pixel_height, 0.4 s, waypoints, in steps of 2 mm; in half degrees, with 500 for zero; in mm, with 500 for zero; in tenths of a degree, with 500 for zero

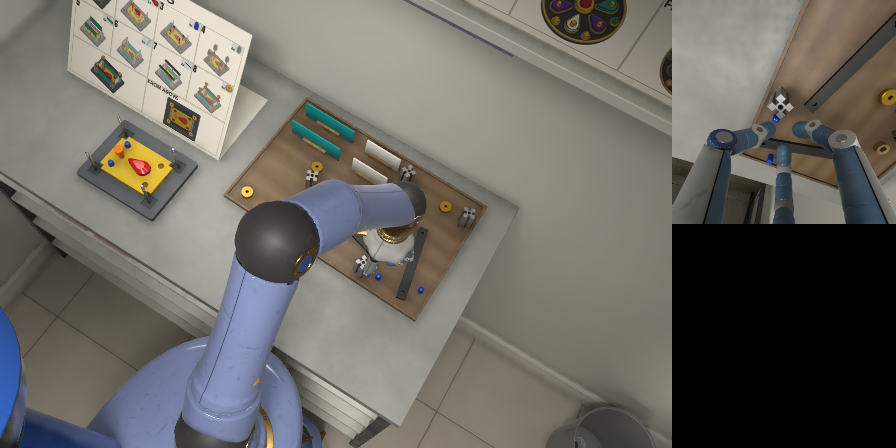R 172 1147 432, 0 100 0, 61 0 79, 22, tips 0 -19 146, 17 10 146, -16 9 147. Base. Camera 2079, 7 91 40, 100 -7 0

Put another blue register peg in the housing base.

R428282456500500499501i500500500m500501500 B500500500
